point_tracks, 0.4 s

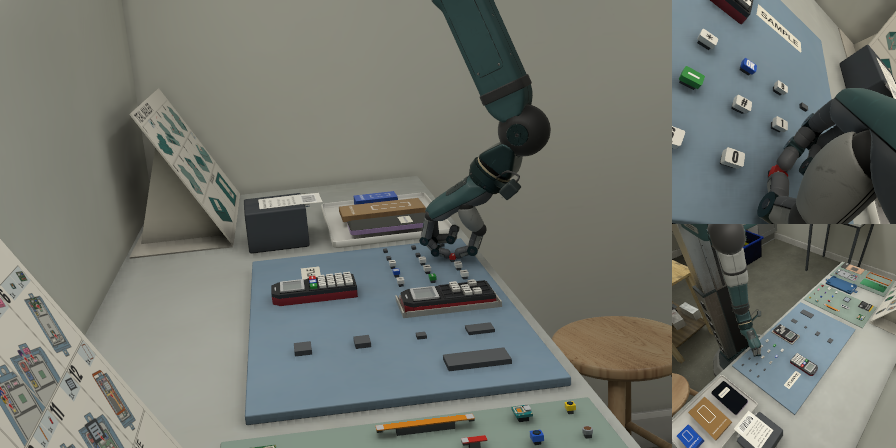R 184 55 1382, 9 93 36, -94 -4 34, 0, tips 18 34 106, 19 55 108, 6 43 71. Camera 1249, -9 -96 -26
0: (447.5, 186.5, 1.338)
1: (457.2, 258.1, 1.378)
2: (444.7, 257.5, 1.385)
3: (0.018, 0.034, 0.106)
4: (0.019, 0.055, 0.108)
5: (0.006, 0.043, 0.071)

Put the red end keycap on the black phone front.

0: (445.4, 170.4, 1.312)
1: (455.2, 244.2, 1.351)
2: (442.4, 243.8, 1.357)
3: (0.018, 0.040, 0.103)
4: (0.020, 0.048, 0.105)
5: (0.006, 0.043, 0.067)
